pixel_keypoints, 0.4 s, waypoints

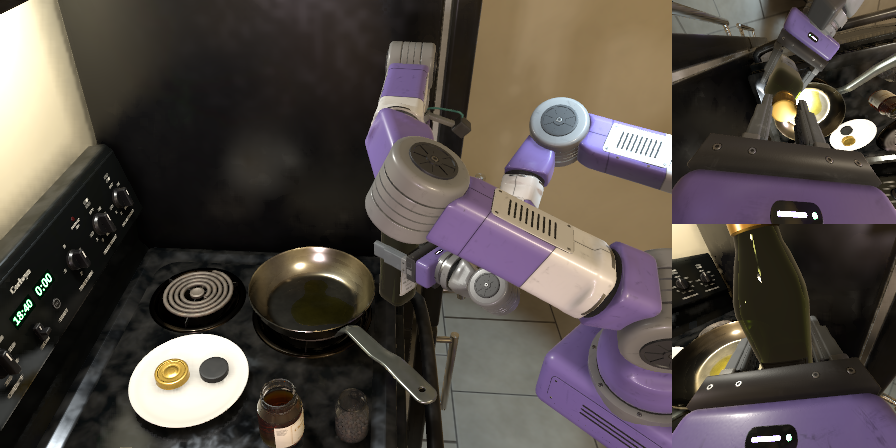R 110 33 1076, -67 -35 65, 74 -40 55, 63. L 117 -61 995, 1 81 58, -46 52 -72, 33. Camera 786, -1 -82 -58

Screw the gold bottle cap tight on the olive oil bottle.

R607561500543536500569512496 L571355500562451514570445485
